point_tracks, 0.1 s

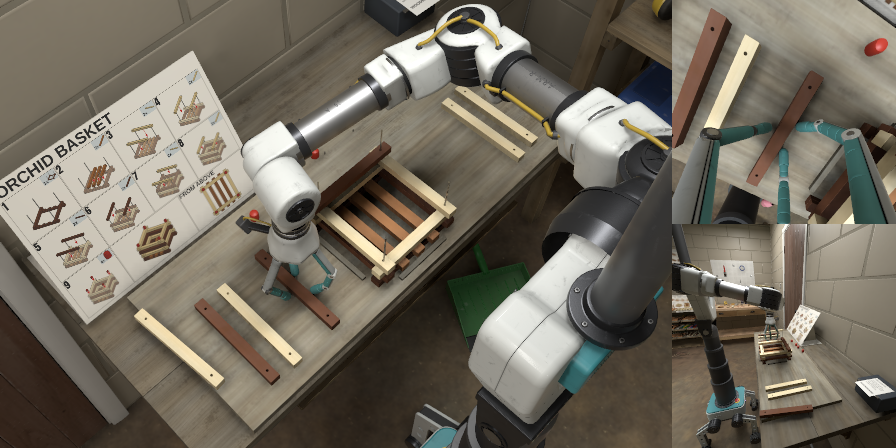R -66 108 1379, 1 52 85, 71 -60 36, 42, tips 0 -27 199, 24 14 200, -24 13 199. Base. Camera 1264, -1 -52 -85
0: (293.7, 250.4, 1.277)
1: (284.8, 295.0, 1.368)
2: (310.4, 273.0, 1.390)
3: (0.000, -0.027, 0.199)
4: (0.024, 0.014, 0.200)
5: (-0.024, 0.013, 0.199)
base: (0.000, 0.000, 0.000)

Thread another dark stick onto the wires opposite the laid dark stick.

0: (293.8, 250.3, 1.277)
1: (286.9, 293.1, 1.369)
2: (308.3, 274.7, 1.388)
3: (0.000, -0.020, 0.200)
4: (0.017, 0.010, 0.200)
5: (-0.018, 0.010, 0.199)
